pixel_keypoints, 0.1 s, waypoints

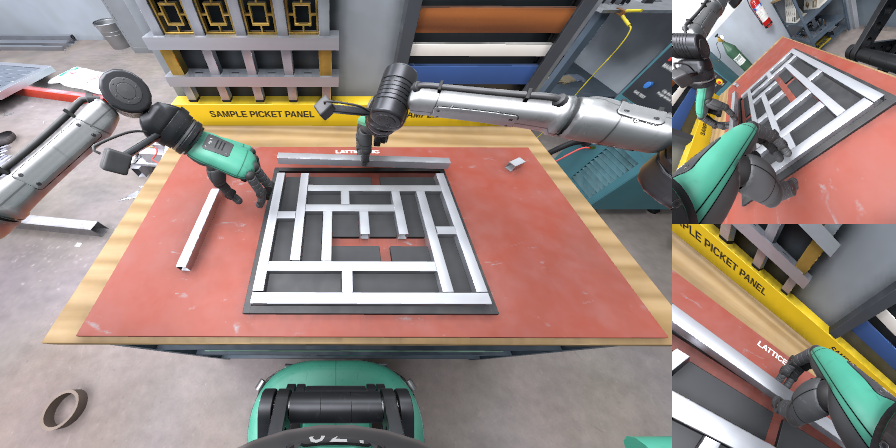R 67 -162 543, 0 56 83, 0 -83 56, 16, tips 15 32 124, 23 63 125, 6 63 125, -10 42 56, -22 42 51. L -177 -50 456, 0 55 83, -100 -2 1, 30, tips 15 -24 124, 24 -69 125, 6 -69 125, -10 -40 65, -21 -39 59. Base. Head 0 41. Camera 427, 0 -56 -83

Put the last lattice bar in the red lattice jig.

R530332510524408516524399501t501511497i500495498m500494497r500500500l501498501 L338402482363473484385473486t500500500i500501500m500500500r500500500l500500500 B500500500 E504495
